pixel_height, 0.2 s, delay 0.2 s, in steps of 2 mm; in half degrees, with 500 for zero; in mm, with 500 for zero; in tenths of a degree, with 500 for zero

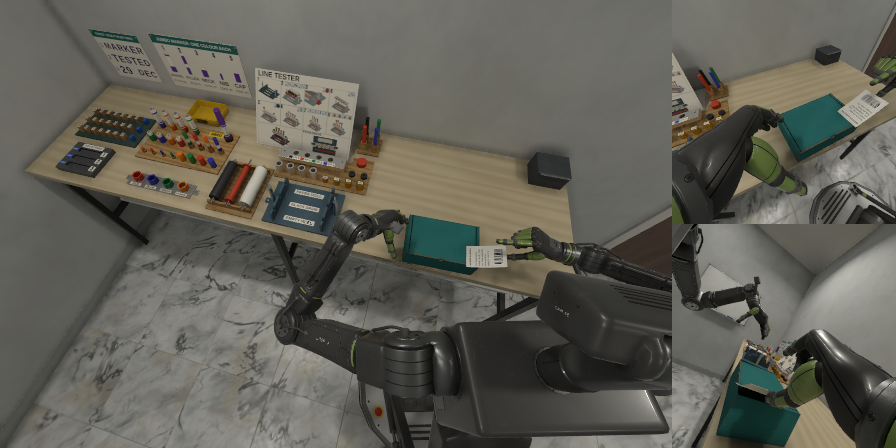R 489 823 374, -80 57 18, -53 -81 25, 45, tips 15 6 126, 15 88 128, 6 44 69, -10 40 60, -21 39 54. L 168 780 394, 48 85 -20, -36 -2 -93, 96, tips 15 12 123, 21 -106 124, 4 -106 126, -13 -107 122, -28 -105 102. Base. Camera 1783, -2 87 49, 100 2 0

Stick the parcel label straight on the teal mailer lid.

R505249477500500500501t500500500i500503500m500500495r500501497l500501497 L398237501500500500499t500500500i500500500m500500500r500499500l500500500
